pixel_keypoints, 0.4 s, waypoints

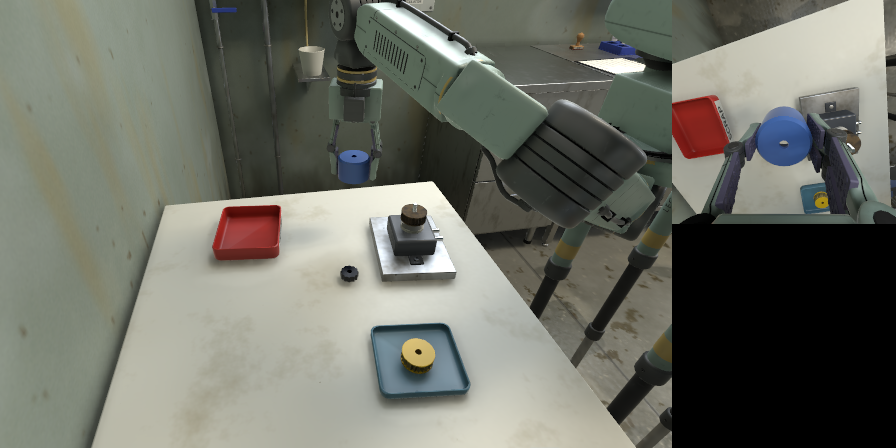R 33 -108 699, 0 80 60, 99 7 -9, 56. Base. Camera 1340, 1 -80 -60

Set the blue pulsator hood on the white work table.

R500380604481460593517464595 B500500500
